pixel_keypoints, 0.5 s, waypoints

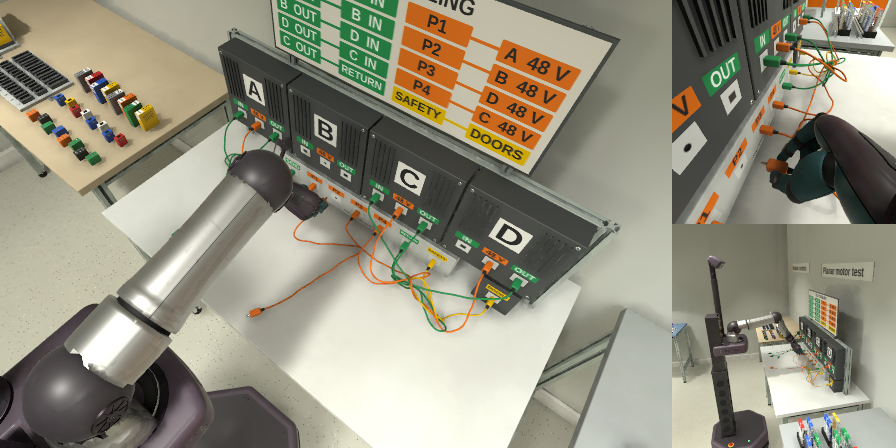R -43 -58 1091, 35 10 93, 76 54 -34, 4, tips 16 33 124, 16 59 125, 7 45 63, -10 43 56, -22 42 51. Base. Camera 1760, 3 -56 -83

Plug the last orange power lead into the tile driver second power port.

R472462541486469536491473539t501508498i501492497m500500500r500500500l500500500 B500500500
